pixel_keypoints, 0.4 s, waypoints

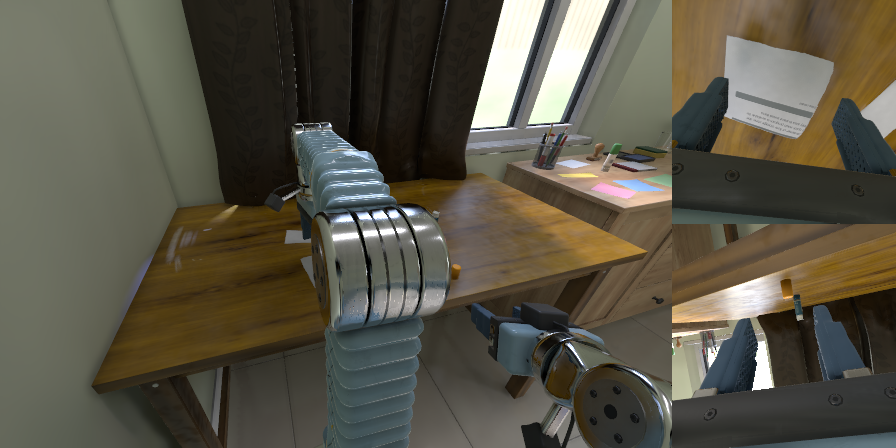R 247 141 408, 9 -2 100, -99 -6 9, 50. L -42 46 598, 0 86 52, -45 -46 77, 91. Camera 1168, 0 -86 -52

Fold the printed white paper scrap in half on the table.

R717696500685639500637633500 L485470520478520523497563513
